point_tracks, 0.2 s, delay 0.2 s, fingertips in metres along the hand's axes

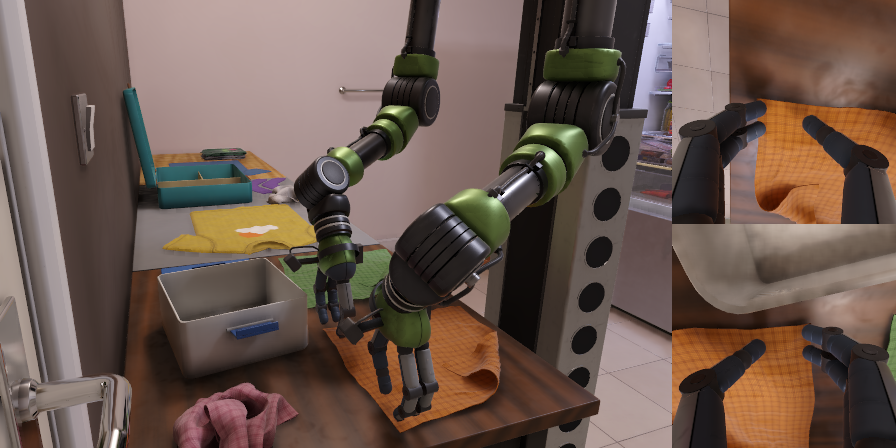R -1 165 833, -1 96 28, -36 -27 89, 36, tips 0 -27 145, 12 26 147, -12 26 147. L 79 222 638, -1 96 29, -43 -26 86, 35, tips 0 27 145, 12 -25 147, -12 -25 147. Base. Camera 425, 1 -96 -28
0: (335.1, 253.6, 0.799)
1: (340.6, 327.6, 0.808)
2: (328.8, 312.9, 0.858)
3 thumb: (0.000, -0.027, 0.145)
4 index: (0.012, 0.026, 0.147)
5 middle: (-0.012, 0.026, 0.147)
10: (399.5, 310.3, 0.604)
11: (384.5, 382.4, 0.662)
12: (407.5, 406.4, 0.614)
13 thumb: (0.000, 0.027, 0.145)
14 index: (0.012, -0.025, 0.147)
15 middle: (-0.012, -0.025, 0.147)
base: (0.000, 0.000, 0.000)

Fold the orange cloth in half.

0: (335.5, 263.7, 0.806)
1: (340.9, 337.0, 0.815)
2: (329.2, 321.9, 0.865)
4 index: (0.012, 0.026, 0.146)
5 middle: (-0.012, 0.026, 0.146)
10: (399.4, 323.5, 0.609)
11: (384.2, 393.9, 0.668)
12: (407.3, 418.8, 0.619)
13 thumb: (0.000, 0.027, 0.146)
14 index: (0.012, -0.026, 0.147)
15 middle: (-0.012, -0.026, 0.147)
